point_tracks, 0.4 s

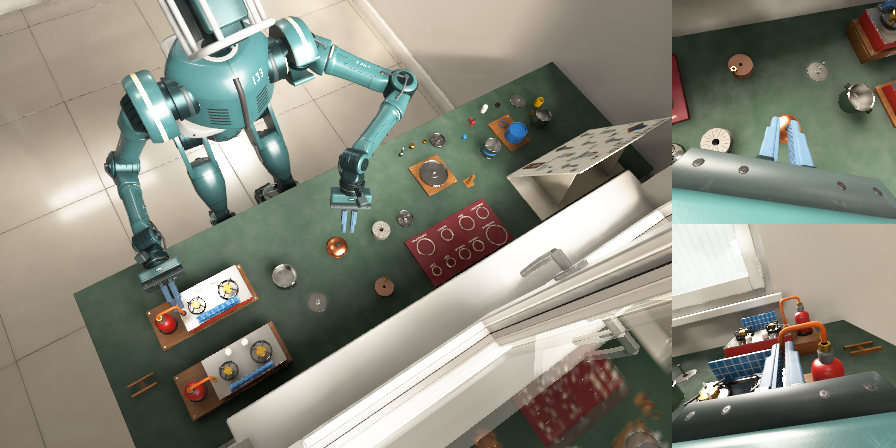R -420 216 1167, 51 81 -29, -85 44 -28, 6. L 34 11 1271, -6 85 53, -100 -2 -8, 12. Base. Camera 1299, 9 -39 -92
0: (158.2, 266.5, 1.202)
1: (180.8, 302.1, 1.170)
2: (171.5, 306.9, 1.163)
10: (350.3, 189.9, 1.208)
11: (341.3, 226.7, 1.270)
12: (352.4, 226.9, 1.273)
base: (0.000, 0.000, 0.000)

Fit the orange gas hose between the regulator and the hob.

0: (159.0, 267.4, 1.209)
1: (181.3, 302.8, 1.177)
2: (172.5, 307.4, 1.171)
